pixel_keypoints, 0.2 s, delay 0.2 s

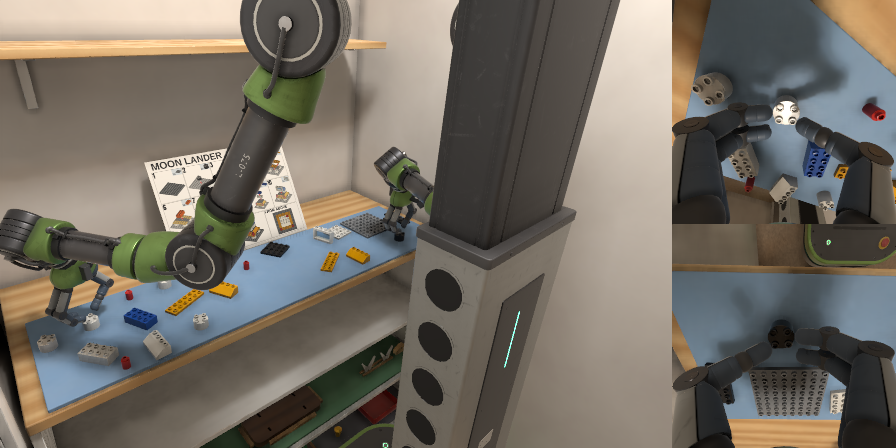R 194 18 1302, -3 90 44, -69 30 -65, 23, tips 0 -21 129, 12 19 131, -12 19 131. L -528 193 903, -2 90 44, 41 -39 82, 23, tips 0 20 130, 12 -20 131, -12 -20 131. Base. Camera 626, 3 -90 -44

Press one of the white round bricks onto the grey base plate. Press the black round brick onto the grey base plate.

R566460505565511502559516507t500501500i500500499m500500499 L240570507261634503246649509t500500500i500500500m500500500 B500500500
